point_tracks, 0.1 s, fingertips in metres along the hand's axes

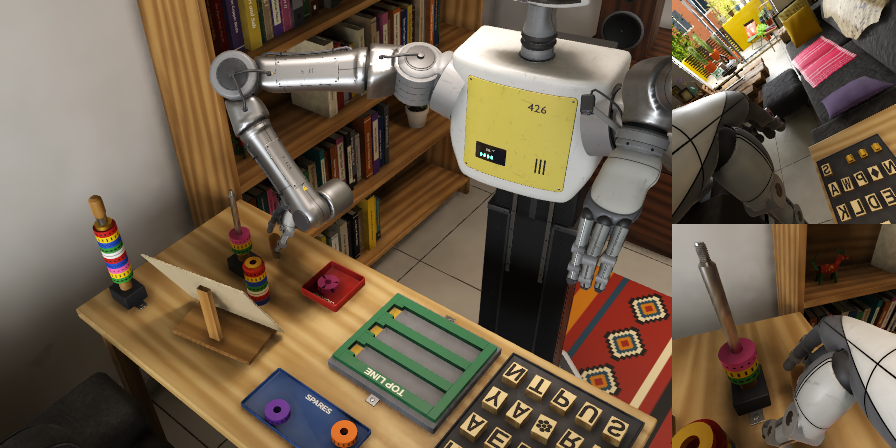R -153 33 1668, -51 76 40, -25 -58 78, 42, tips 12 11 134, 16 91 135, 7 47 79, -11 44 71. L 359 37 947, 7 77 63, 55 -56 62, 104, tips 9 10 133, 25 -112 135, 6 -113 135, -11 -113 131. Base. Camera 1990, -7 -77 -63
0: (296.5, 198.6, 1.620)
1: (275.0, 244.2, 1.644)
2: (270.5, 229.3, 1.692)
3 thumb: (0.012, 0.011, 0.134)
4 index: (0.016, 0.091, 0.135)
5 middle: (0.007, 0.047, 0.079)
6 ring: (-0.011, 0.044, 0.071)
10: (609.1, 179.5, 0.871)
11: (606.6, 224.6, 0.986)
12: (578.4, 276.4, 0.909)
13 thumb: (0.009, 0.010, 0.133)
14 index: (0.025, -0.112, 0.135)
15 middle: (0.006, -0.113, 0.135)
16 ring: (-0.011, -0.113, 0.131)
base: (0.000, 0.000, 0.000)

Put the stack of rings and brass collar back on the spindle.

0: (310.8, 217.8, 1.620)
1: (286.0, 262.0, 1.639)
2: (281.2, 246.6, 1.688)
3 thumb: (0.012, 0.010, 0.134)
4 index: (0.016, 0.090, 0.135)
5 middle: (0.007, 0.047, 0.080)
10: (609.2, 179.2, 0.871)
11: (606.6, 224.3, 0.986)
12: (578.4, 276.1, 0.909)
